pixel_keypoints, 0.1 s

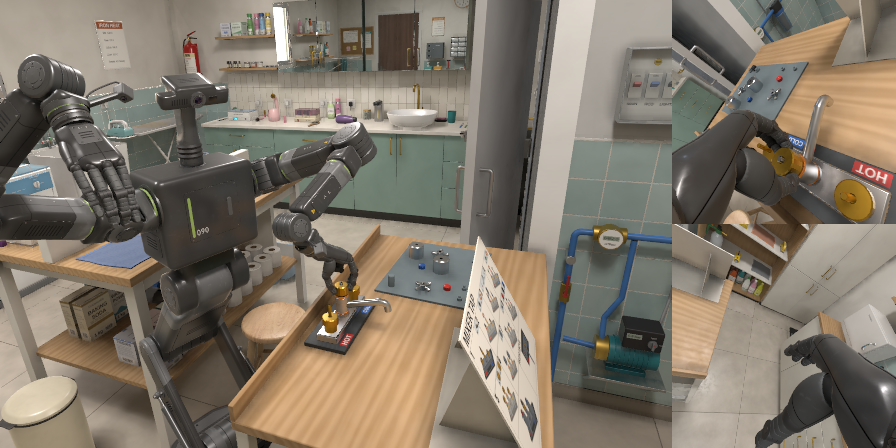R -357 -26 742, 4 93 37, 72 23 -65, 96, tips 15 -12 123, 21 106 124, 4 106 125, -13 107 122, -28 104 102. L 13 162 1171, 9 91 40, -87 27 -42, 28, tips 14 -26 124, 24 -69 125, 7 -70 125, -10 -43 56, -22 -42 51. Base. Camera 703, -4 -93 -37

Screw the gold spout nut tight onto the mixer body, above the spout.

R263365500267464500296487500 L500530500498595504510590495t503472490i498515495m499515494r500501500l501501500
